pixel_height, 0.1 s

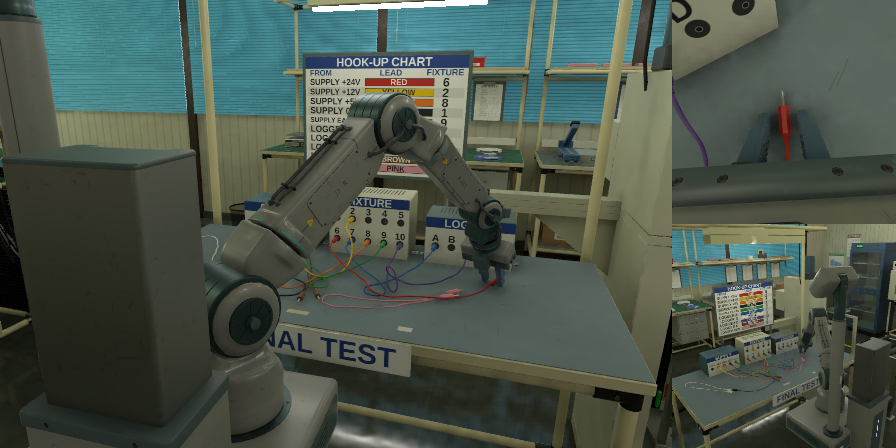R 380 450 1084, 32 87 38, 76 1 -65, 28. Base. Camera 466, 0 28 96, 100 0 0

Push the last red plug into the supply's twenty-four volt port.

R492278016500500500473 B500500500
